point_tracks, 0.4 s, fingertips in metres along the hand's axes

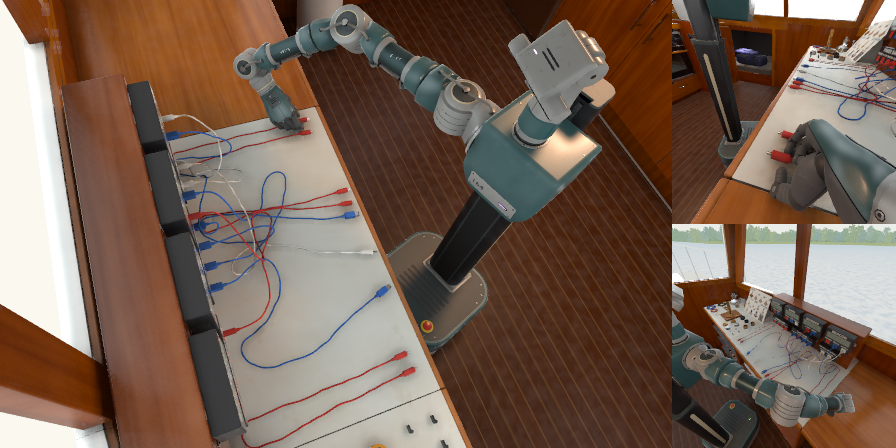R -107 -308 1466, 46 31 83, 32 82 -48, 11, tips 18 29 106, 17 66 108, 6 43 74, -10 40 66, -21 39 60. Base. Camera 1985, 8 -46 -89
0: (277.2, 99.8, 1.366)
1: (297.9, 117.0, 1.473)
2: (300.7, 124.3, 1.459)
3 thumb: (0.018, 0.029, 0.106)
4 index: (0.017, 0.066, 0.108)
5 middle: (0.006, 0.043, 0.074)
6 ring: (-0.010, 0.040, 0.066)
7 little: (-0.021, 0.039, 0.060)
base: (0.000, 0.000, 0.000)

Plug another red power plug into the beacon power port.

0: (277.4, 100.4, 1.366)
1: (297.5, 116.2, 1.475)
2: (300.5, 124.1, 1.461)
3 thumb: (0.018, 0.027, 0.107)
4 index: (0.018, 0.066, 0.108)
